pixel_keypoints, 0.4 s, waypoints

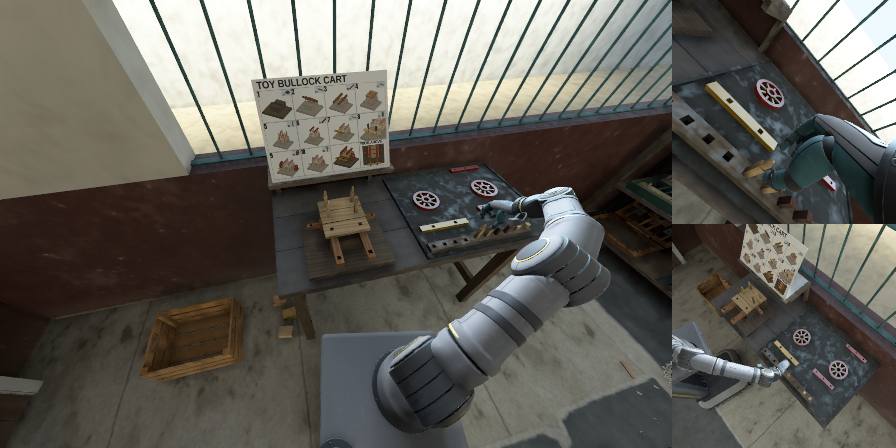R 514 -7 759, 0 65 76, -21 -75 63, 21, tips 12 16 105, 12 63 105, 6 36 62. Base. Camera 1448, 0 -65 -76

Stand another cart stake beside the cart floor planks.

R663470544646511544641502534t500508500i500491500m500500500 B500500500
